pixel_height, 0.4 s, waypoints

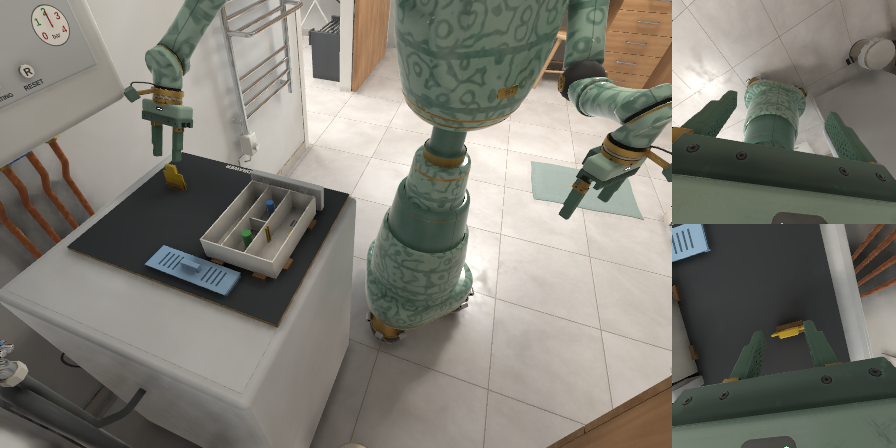R -415 495 727, -18 89 -42, -92 0 40, 48. L 526 497 547, 0 100 0, -90 0 -44, 110. Base. Camera 608, 0 71 70, 100 0 0

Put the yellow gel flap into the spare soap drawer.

R166155105499496501500 L586203111
